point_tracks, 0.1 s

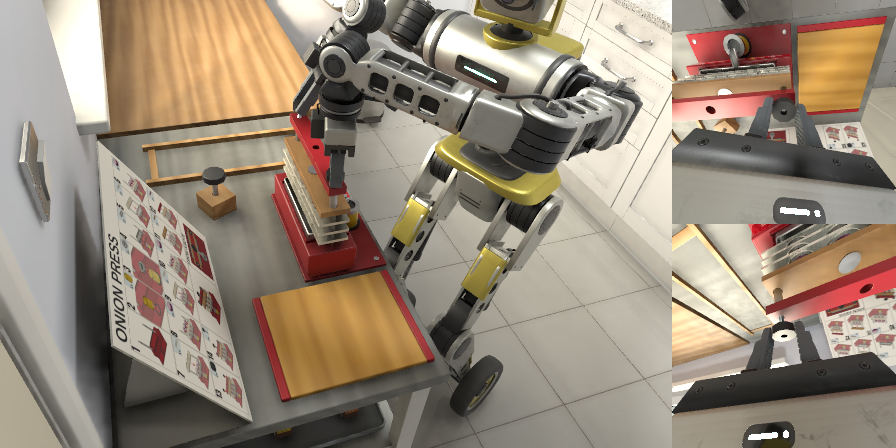R -67 -235 1075, -56 66 50, 15 67 -72, 31. L 0 -86 936, -6 74 67, 1 68 -74, 31. Base. Camera 801, 6 -74 -67
0: (335.1, 51.9, 1.015)
1: (299.4, 95.7, 1.094)
2: (302.2, 109.2, 1.057)
10: (339.6, 110.1, 0.855)
11: (335.0, 181.4, 0.917)
12: (334.6, 163.2, 0.954)
base: (0.000, 0.000, 0.000)

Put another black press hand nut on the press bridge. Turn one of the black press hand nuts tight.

0: (334.7, 55.9, 1.020)
1: (299.4, 100.0, 1.097)
2: (301.9, 112.2, 1.064)
10: (339.6, 110.0, 0.855)
11: (335.0, 180.3, 0.919)
12: (334.7, 164.0, 0.952)
